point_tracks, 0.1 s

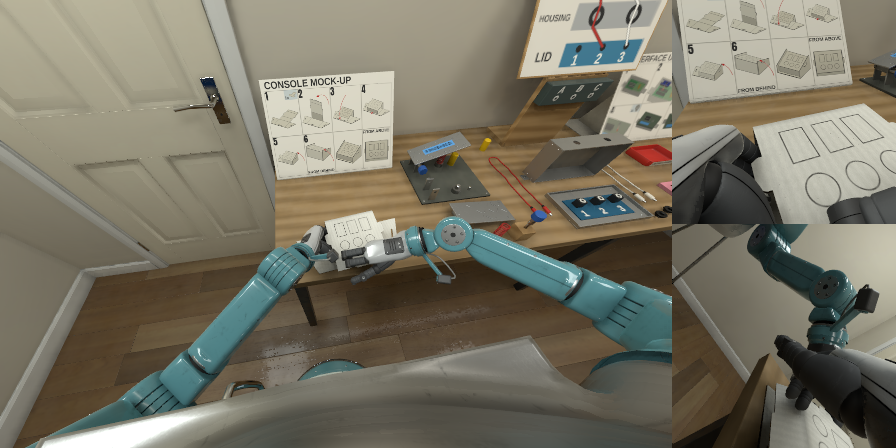R 66 98 569, -37 37 85, -92 -6 -38, 0, tips 64 96 80, 23 81 105, 5 84 111. L 0 65 614, 60 34 73, 27 77 -58, 26, tips 13 -18 125, 14 -75 126, 6 -43 74. Base. Head -10 54. Camera 1373, 0 -59 -81
0: (388.2, 248.8, 0.467)
1: (364.5, 261.7, 0.572)
2: (357.6, 261.7, 0.565)
3: (0.064, 0.096, 0.080)
4: (0.023, 0.081, 0.105)
5: (0.005, 0.084, 0.111)
10: (304.7, 233.2, 0.527)
11: (337.4, 253.9, 0.600)
12: (332.9, 239.8, 0.627)
13: (0.013, -0.018, 0.125)
14: (0.014, -0.075, 0.126)
15: (0.006, -0.043, 0.074)
base: (0.000, 0.000, 0.000)
head: (-0.173, 0.942)

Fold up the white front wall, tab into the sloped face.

0: (388.7, 251.6, 0.466)
1: (364.9, 264.0, 0.572)
2: (358.0, 264.1, 0.564)
3: (0.064, 0.096, 0.079)
5: (0.006, 0.085, 0.112)
10: (305.0, 236.3, 0.535)
11: (336.8, 257.4, 0.608)
12: (331.9, 242.5, 0.638)
13: (0.013, -0.017, 0.125)
14: (0.013, -0.080, 0.126)
